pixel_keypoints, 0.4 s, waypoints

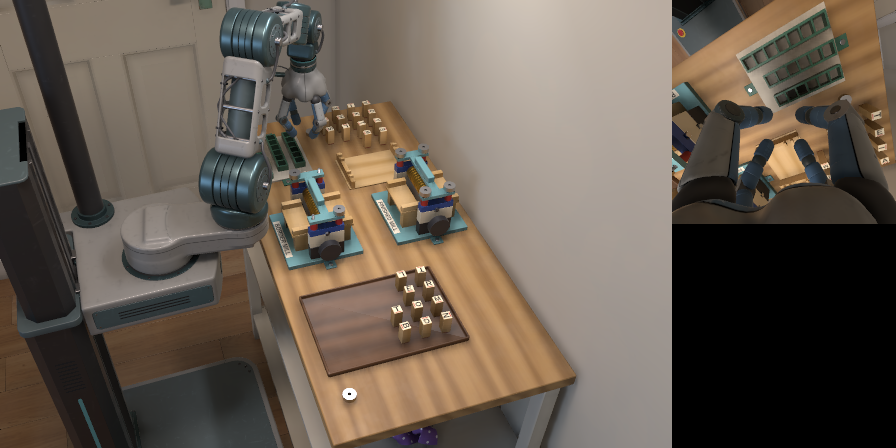R -75 -236 1763, -1 74 67, 80 -39 45, 49, tips 0 -34 158, 34 0 158, 0 34 157, -34 0 157. Base. Camera 1141, 0 -74 -68

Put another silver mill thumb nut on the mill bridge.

R470275548470347543473327550t500500500i500500500m500500500r500500500 B500500500
